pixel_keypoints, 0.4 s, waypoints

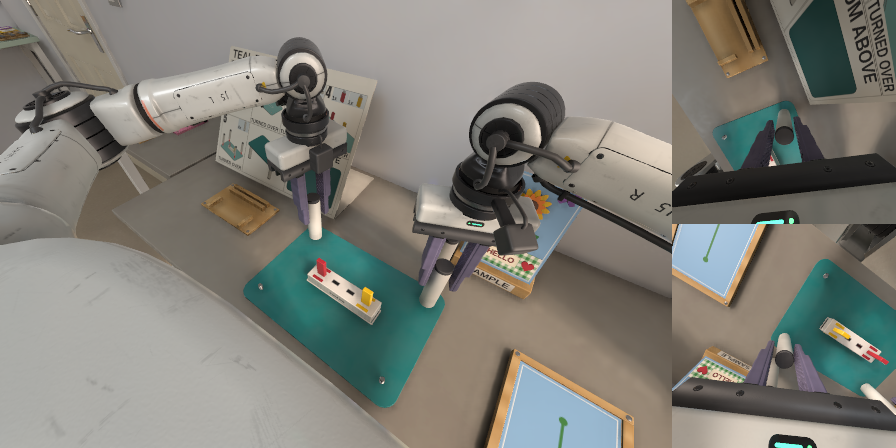R 165 87 439, 0 69 73, -97 -16 16, 36. L -45 -25 547, 0 68 73, 76 -47 44, 36. Base. Camera 459, 0 -68 -73

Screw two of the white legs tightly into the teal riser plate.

R626504500614584503588575497 L472403500486473495467488505
